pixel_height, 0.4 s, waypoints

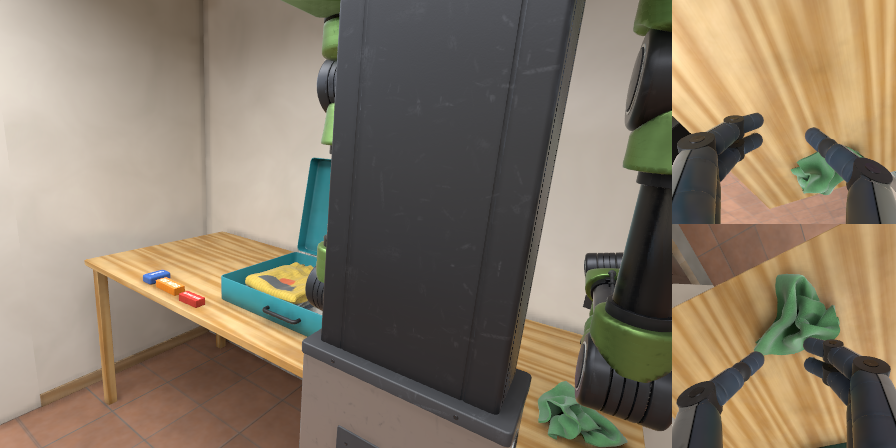R 633 455 792, 2 100 4, -79 4 -62, 40, tips 0 -29 146, 12 28 146, -12 28 147. L 368 483 933, 12 99 -8, 90 -7 44, 43, tips 0 31 146, 12 -29 147, -12 -29 147. Base. Camera 636, 1 23 97, 100 -6 0

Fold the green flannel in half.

R567368078489485509504t500499500i500501500m500501500 L461327153500500500501t500499500i500500500 B500500500
